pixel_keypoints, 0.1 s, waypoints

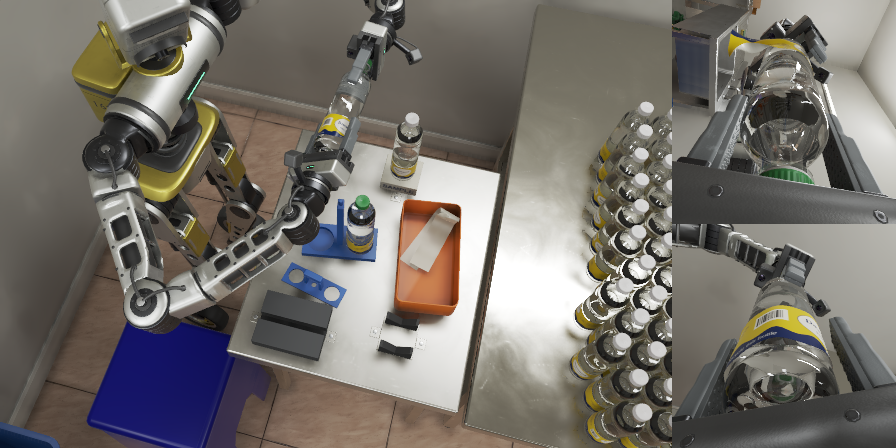R 3 -179 1202, 33 -85 41, 75 -2 -66, 70. L 34 -261 1245, -37 84 -40, 0 -43 -90, 57. Base. Camera 1393, 0 -43 -90

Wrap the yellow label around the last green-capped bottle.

R479436501481357496521355505 L538229500517279502516312495 B500500500
